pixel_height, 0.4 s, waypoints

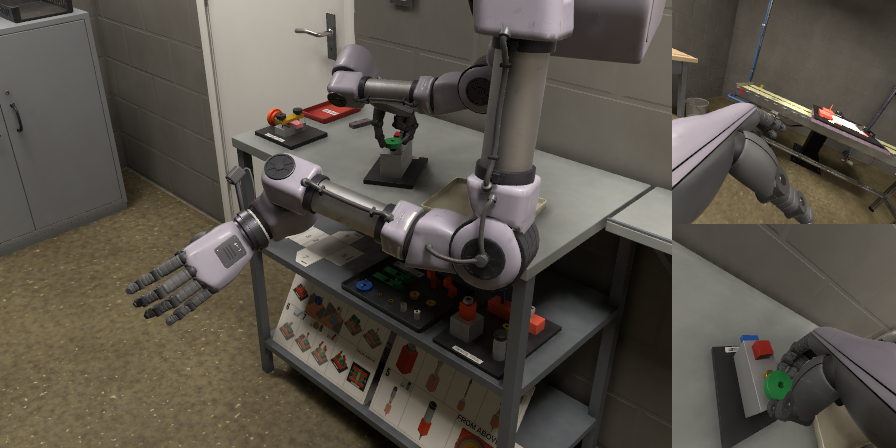R 109 632 1517, 0 100 0, 91 0 42, 37, tips 14 20 124, 23 72 125, 5 71 125, -12 43 56, -28 40 51. L -281 558 856, -85 51 14, 24 12 96, 96, tips 15 12 123, 26 -105 124, 5 -106 125, -16 -106 122, -40 -102 103. Base. Camera 734, -2 49 87, 100 4 0

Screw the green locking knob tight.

R392139102499445500506t500497500i500504500m500504500r500500500l500500500 L157275176 B500500500
